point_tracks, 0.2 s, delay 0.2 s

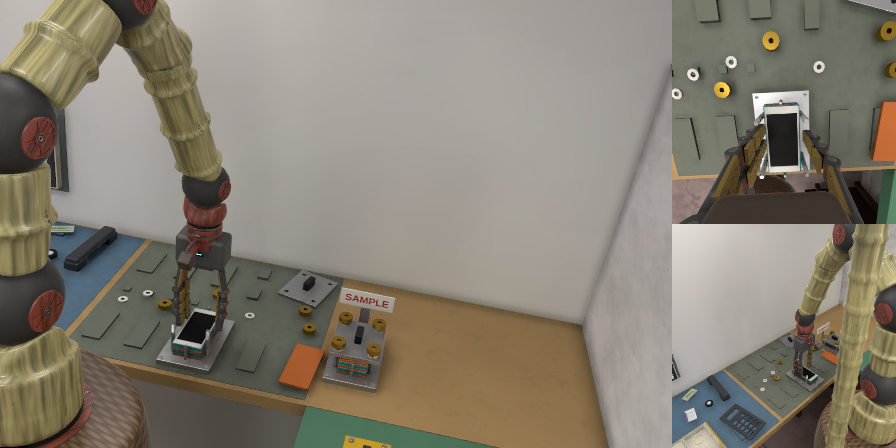R -258 175 1369, -12 88 46, 98 19 -11, 59. Base. Camera 883, 12 -88 -47
0: (202.2, 260.7, 1.314)
1: (180.3, 310.1, 1.374)
2: (219.9, 318.6, 1.365)
base: (0.000, 0.000, 0.000)

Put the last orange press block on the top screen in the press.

0: (222.4, 261.9, 1.294)
1: (197.8, 311.5, 1.354)
2: (241.0, 321.0, 1.344)
